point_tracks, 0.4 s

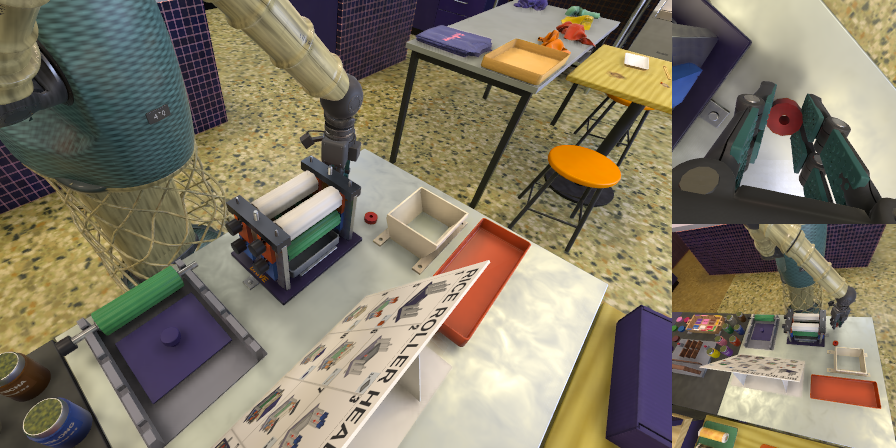R -1 -97 830, -5 68 73, 31 -68 66, 27. Base. Camera 1432, 5 -68 -73
0: (337.3, 143.0, 0.743)
1: (331.7, 189.9, 0.815)
2: (337.6, 178.5, 0.846)
base: (0.000, 0.000, 0.000)

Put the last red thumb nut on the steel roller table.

0: (337.1, 144.1, 0.745)
1: (333.3, 187.5, 0.826)
2: (335.8, 182.6, 0.839)
